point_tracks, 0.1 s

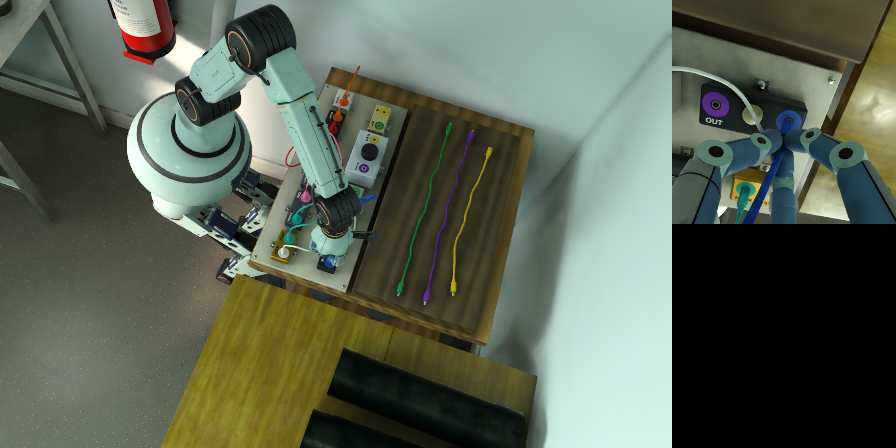R -14 70 1441, -7 43 90, -55 74 -39, 4, tips 0 -11 147, 8 4 147, -9 5 148. Base. Camera 2196, 8 -42 -90
0: (332.4, 231.6, 1.333)
1: (331.9, 248.7, 1.446)
2: (326.2, 256.4, 1.436)
3: (0.000, -0.011, 0.147)
4: (0.008, 0.004, 0.147)
5: (-0.009, 0.005, 0.148)
base: (0.000, 0.000, 0.000)

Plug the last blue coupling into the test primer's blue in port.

0: (332.4, 231.7, 1.333)
1: (331.4, 249.4, 1.445)
2: (326.7, 255.8, 1.438)
3: (0.000, -0.009, 0.146)
4: (0.001, 0.001, 0.145)
5: (-0.001, 0.002, 0.144)
